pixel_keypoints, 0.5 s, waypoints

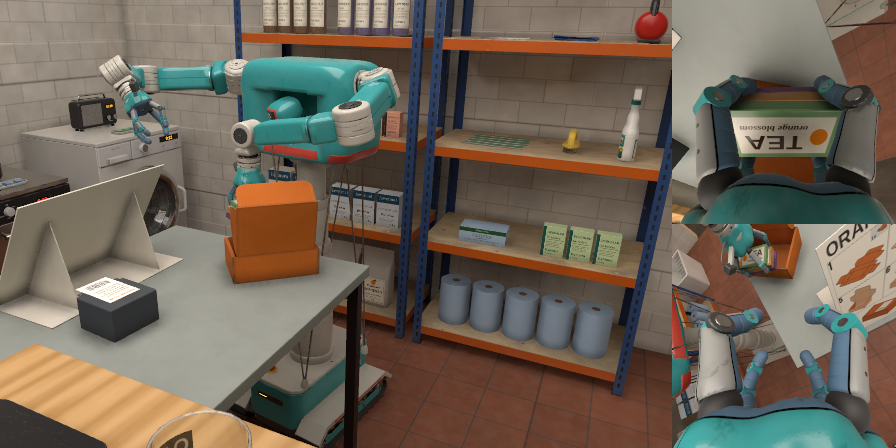R -505 -259 1584, 56 82 -8, -74 54 40, 61, tips 0 -37 123, 37 0 123, 0 38 123, -38 0 123. L -233 -34 1534, -2 94 34, 27 -32 91, 78, tips 0 49 123, 46 0 123, 0 -43 123, -41 0 123. Base. Camera 1424, 2 -94 -34

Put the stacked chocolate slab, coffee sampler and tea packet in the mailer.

R298311500331347499311376501t500500500i501500500m500501500r500500501 L429407480438466476422478487t500496500i487499498m501512498r508499499 B500500500
